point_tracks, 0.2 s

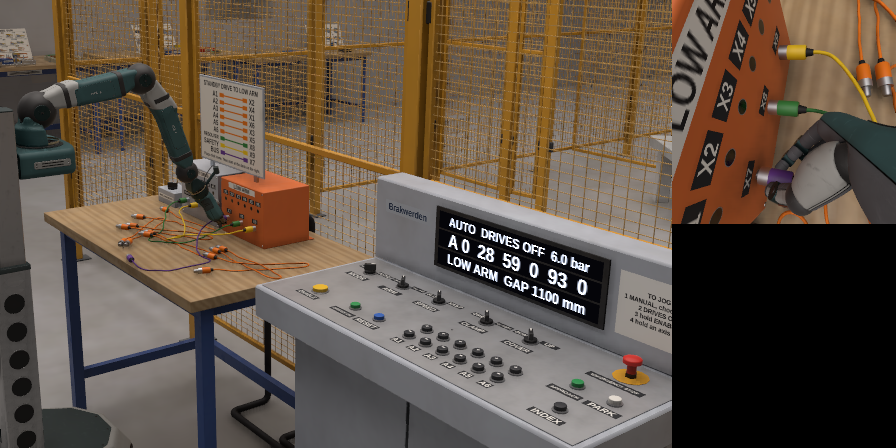R -400 -23 3284, 24 31 92, 36 85 -38, 5, tips 14 34 123, 15 62 125, 7 45 62. Base. Camera 1824, 2 -96 -28
0: (209.8, 205.6, 3.173)
1: (221.1, 213.7, 3.288)
2: (223.3, 219.6, 3.279)
3: (0.014, 0.034, 0.123)
4: (0.015, 0.062, 0.125)
5: (0.007, 0.045, 0.062)
base: (0.000, 0.000, 0.000)

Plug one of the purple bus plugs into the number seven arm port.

0: (212.3, 205.1, 3.180)
1: (223.8, 213.4, 3.295)
2: (225.6, 218.1, 3.287)
3: (0.020, 0.067, 0.107)
4: (0.023, 0.026, 0.106)
